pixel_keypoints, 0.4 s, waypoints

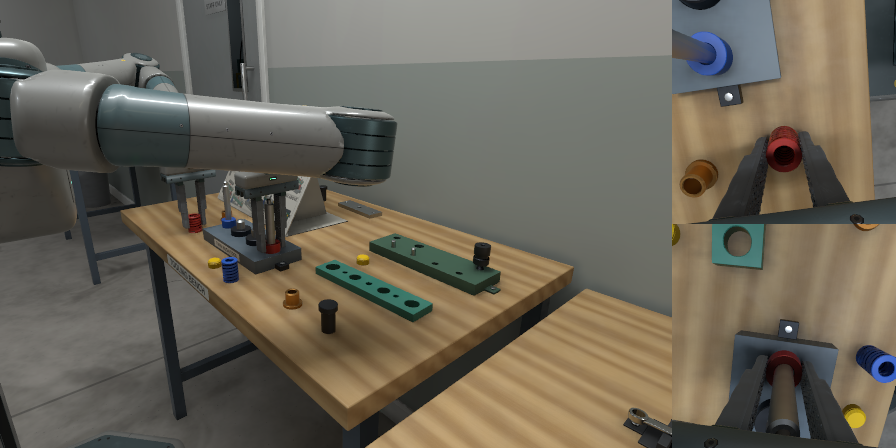R -144 43 944, 1 94 33, -77 21 -60, 38. L -383 -7 1149, 0 94 33, -77 21 -60, 35. Base. Camera 399, 0 -94 -33

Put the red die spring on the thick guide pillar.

R431450500448522504420533495 L353430501351497503366492498 B500500500
